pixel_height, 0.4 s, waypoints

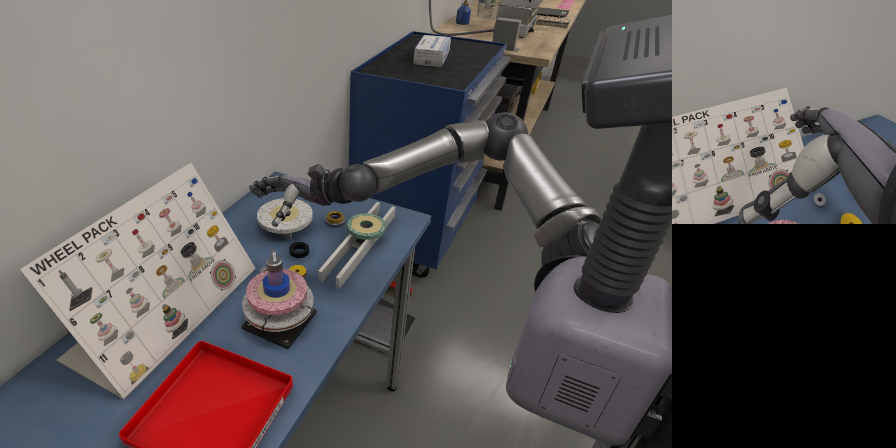R -148 542 807, -80 47 -37, -45 -7 89, 81, tips 13 -23 96, 17 102 97, 3 102 98, -11 102 95. Base. Camera 806, 0 59 81, 100 0 0

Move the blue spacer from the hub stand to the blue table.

R292249195492543462500i500500499m500500500r500500500 B500500500
